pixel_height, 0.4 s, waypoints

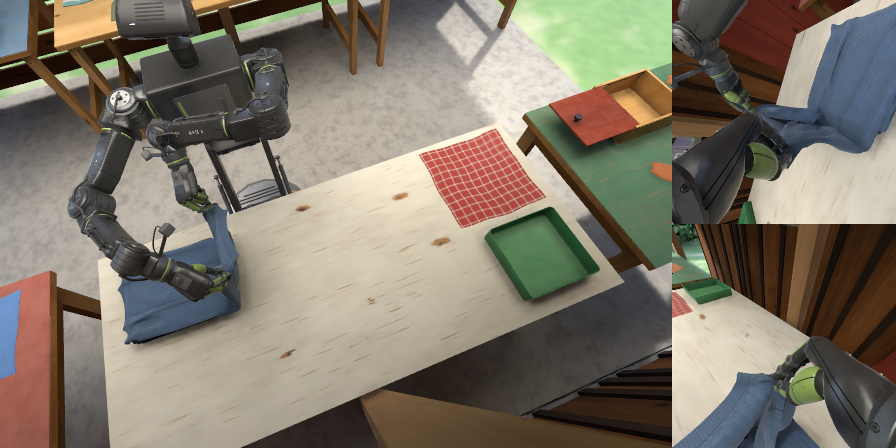R -338 853 259, 35 86 36, 71 0 -70, 0, tips 15 37 125, 24 48 125, 6 49 125, -10 43 56, -22 42 51. L -422 857 483, 43 90 -3, 7 0 100, 0, tips 14 -45 122, 16 -59 125, 1 -53 123, -10 -43 56, -22 -41 51. Base. Camera 1138, -4 90 43, 100 4 0

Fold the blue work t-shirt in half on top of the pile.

R203277316505502495500t506539478i494483491m498483489r500500500l501499501 L187202314499500495500t506471484i503521491m504513493r500500500l500500500 B500500500
